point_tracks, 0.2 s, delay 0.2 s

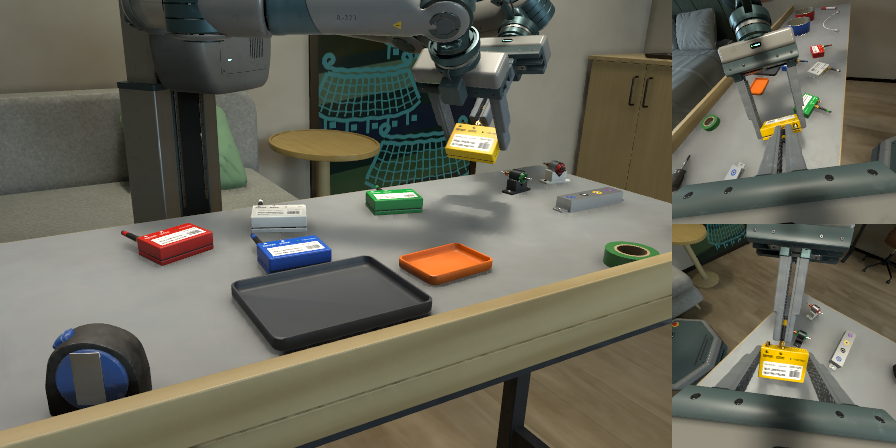R 229 -142 958, 34 53 77, 84 20 -51, 79. L 241 -178 977, -43 82 -37, -79 -14 60, 7. Camera 1095, 0 -94 -34
0: (462.7, 82.7, 0.865)
1: (447.4, 132.0, 0.983)
2: (505.8, 139.6, 0.933)
10: (503.7, 63.3, 1.022)
11: (472.9, 115.3, 0.985)
12: (488.0, 115.9, 0.969)

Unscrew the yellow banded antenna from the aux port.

0: (462.6, 82.6, 0.863)
1: (451.3, 132.4, 0.978)
2: (501.7, 138.9, 0.934)
10: (504.1, 63.1, 1.023)
11: (475.8, 111.7, 0.976)
12: (485.1, 118.5, 0.980)
